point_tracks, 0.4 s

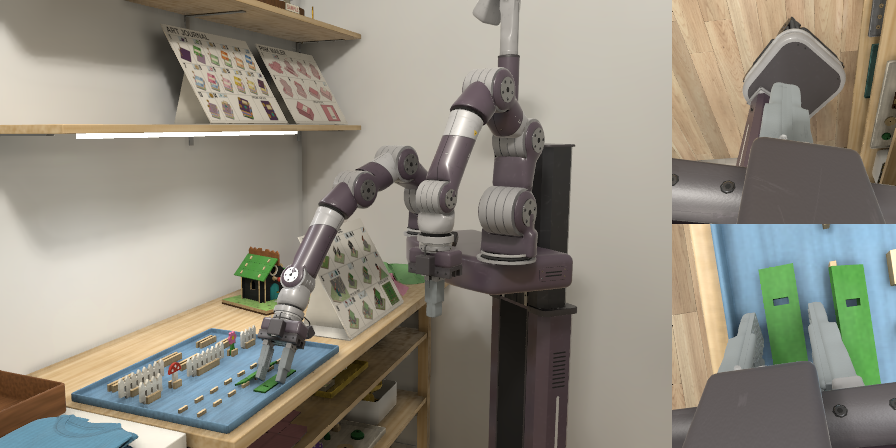R -139 327 1461, -24 88 -41, -91 -6 41, 38. L 194 170 1343, 0 99 14, -75 -9 65, 0. Base. Camera 550, -1 -99 -14
0: (285.0, 322.4, 1.510)
1: (282.0, 376.9, 1.449)
2: (258.6, 373.0, 1.472)
10: (434.4, 249.2, 1.326)
11: (429.0, 308.1, 1.349)
12: (437.6, 309.8, 1.336)
base: (0.000, 0.000, 0.000)

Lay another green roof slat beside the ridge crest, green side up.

0: (284.8, 322.9, 1.509)
1: (274.0, 376.2, 1.456)
2: (265.9, 374.8, 1.464)
10: (434.3, 249.4, 1.325)
11: (428.9, 308.2, 1.349)
12: (437.5, 310.0, 1.336)
